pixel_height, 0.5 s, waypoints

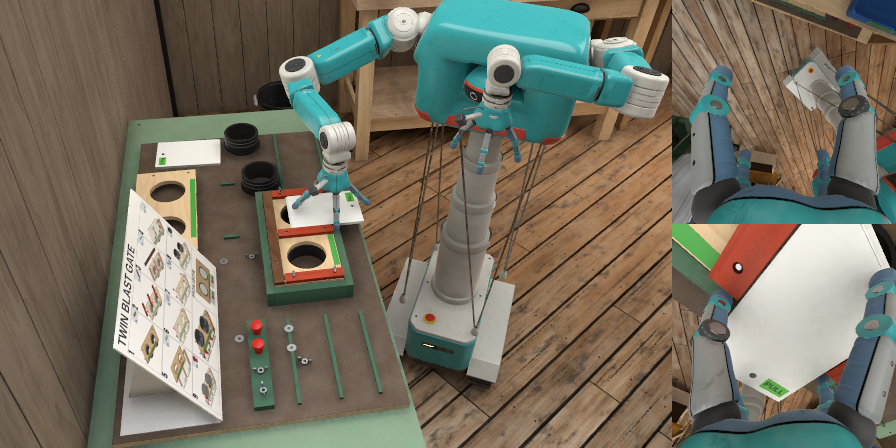R 11 1064 1258, -5 100 -1, -17 0 99, 126, tips 0 -73 123, 95 0 110, 0 73 123, -94 0 111. L 359 841 1202, 0 100 0, -94 0 33, 126, tips 0 73 123, 73 0 123, 0 -73 123, -73 0 123. Base. Camera 1135, 1 67 75, 100 -2 0

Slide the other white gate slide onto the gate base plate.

R363203075501500495500t500500500i501500499m500500500r497500497 L484150294 B500500500
